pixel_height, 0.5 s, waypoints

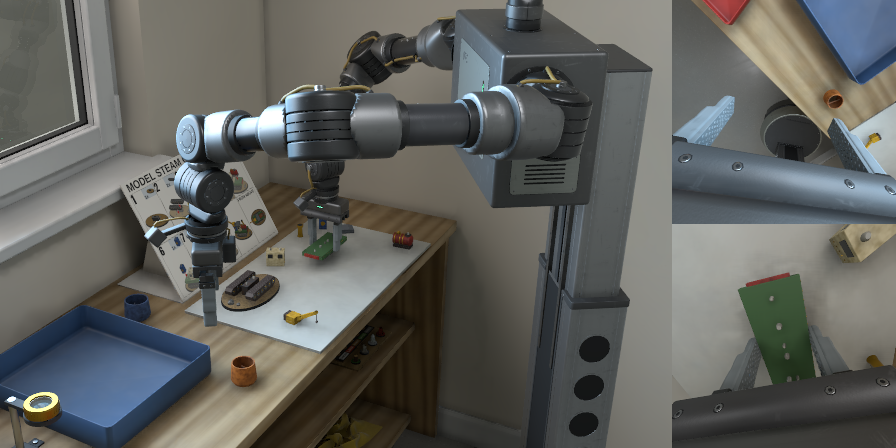R -27 982 2009, 0 100 0, -88 0 47, 56. L -208 757 1327, 0 100 0, -9 0 100, 110. Base. Camera 1034, 0 42 91, 100 0 0

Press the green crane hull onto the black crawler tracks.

R268253087500497499490 L210300276500500500500 B500500500
